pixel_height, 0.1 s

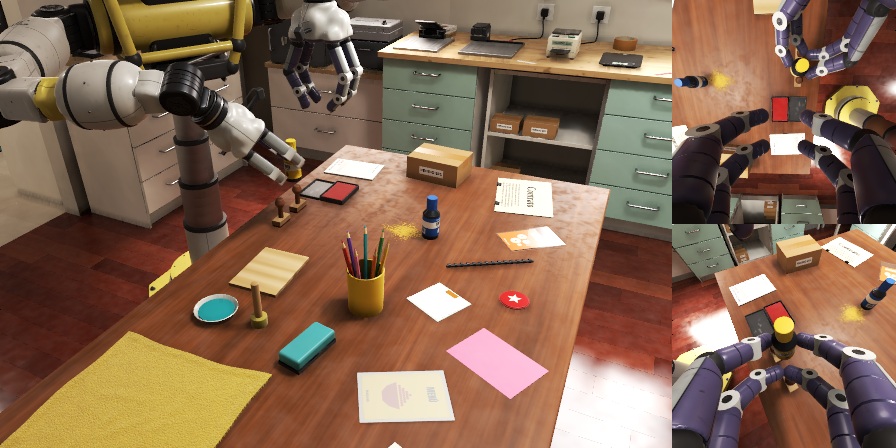R -152 590 1320, 55 73 40, 59 0 -81, 35, tips 29 -29 235, 29 31 235, -29 11 229, -29 -12 229. L -45 447 1420, 0 100 -2, -89 1 46, 50, tips 29 38 235, 29 -38 234, -29 -37 234, -29 38 234. Camera 739, -2 50 87, 100 3 0

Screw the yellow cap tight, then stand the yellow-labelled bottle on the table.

R289166149500514500485t500517494i501478493m500498499r500502499 L340091297502500500501t500500499i500500500m500500500r500500500
